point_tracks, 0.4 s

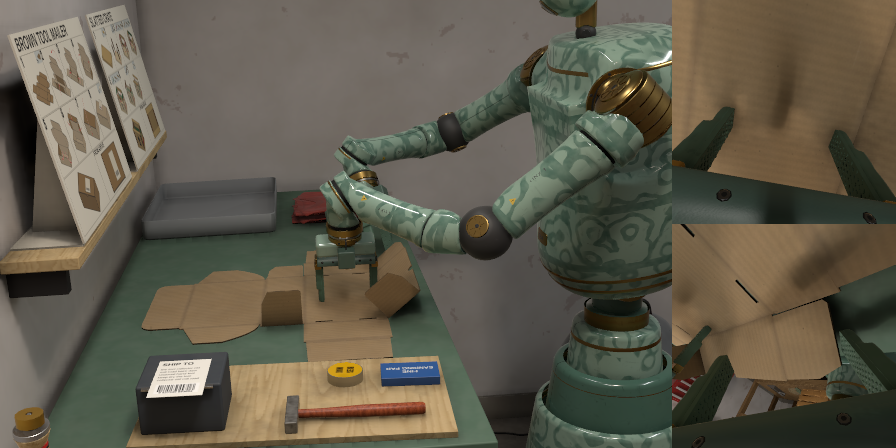R 93 35 1953, 25 90 -35, 42 22 88, 100. L 22 135 1778, 4 90 44, 100 -6 2, 89. Base. Camera 641, -5 -96 -28
0: (363.9, 189.7, 1.995)
1: (367.6, 233.5, 1.901)
2: (388.8, 245.1, 2.006)
10: (344.0, 237.2, 1.725)
11: (374.2, 290.3, 1.779)
12: (318.4, 293.5, 1.777)
base: (0.000, 0.000, 0.000)

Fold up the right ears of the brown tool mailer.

0: (348.2, 188.4, 1.976)
1: (355.0, 232.2, 1.882)
2: (380.0, 241.0, 1.985)
10: (344.6, 244.0, 1.729)
11: (374.3, 296.8, 1.783)
12: (318.7, 299.8, 1.781)
